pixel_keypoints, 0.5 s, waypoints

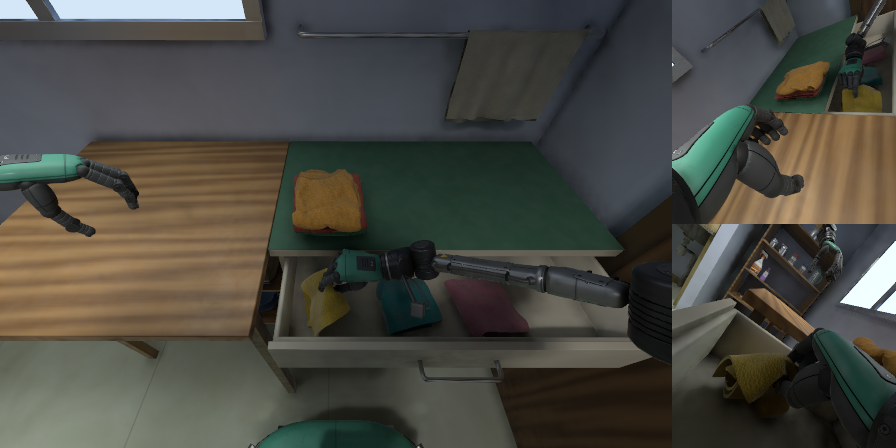R -17 149 611, -57 54 62, -82 -38 -43, 0, tips 15 39 123, 16 61 125, 7 45 63, -10 43 56, -22 42 51. L -376 -15 444, 26 63 73, -73 62 -28, 60, tips 15 -9 125, 21 -84 125, 4 -84 125, -13 -84 121, -28 -87 109. Base. Head 0 41. Camera 1286, 0 -66 -75

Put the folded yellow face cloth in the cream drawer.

R528563507500600507493596507t504531484i507467483m500499501r500500500l501499500 L195396500248508498297462501t500499500i500500500m500500500r500500500l500501500 B500500500 E500500
